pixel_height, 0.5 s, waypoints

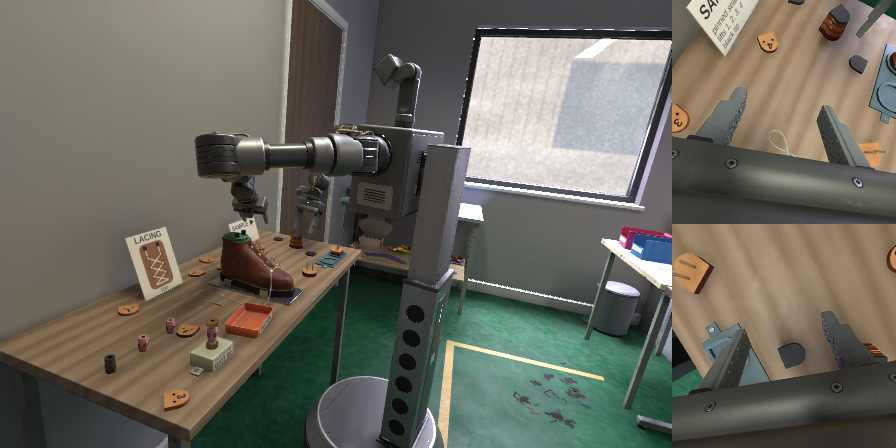R -95 419 1445, -22 92 -31, -82 0 58, 72. L -262 359 1305, 7 72 69, 99 0 -11, 71. Base. Camera 544, 2 26 97, 100 -9 0

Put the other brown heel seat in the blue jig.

R307248085519433494500 L204219209500429500500 B500500500
